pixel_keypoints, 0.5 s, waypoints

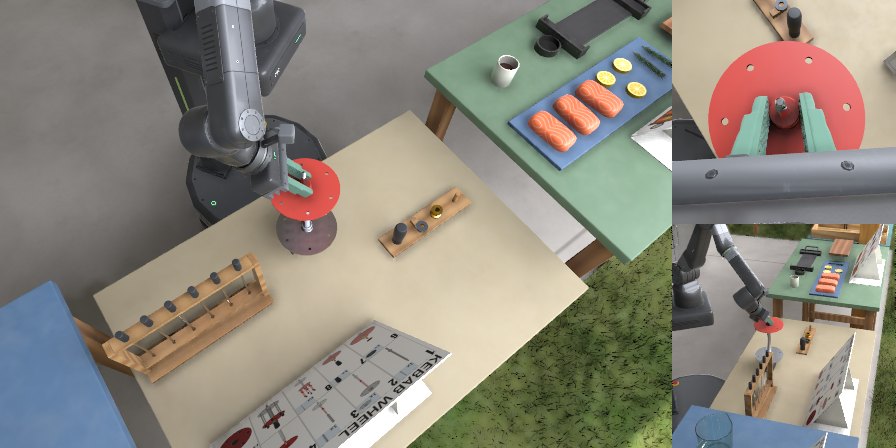R -61 -78 861, 60 30 75, 11 89 -44, 25. Base. Camera 1000, 3 -45 -89

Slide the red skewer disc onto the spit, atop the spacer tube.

R423402505466419510468461499 B500500500
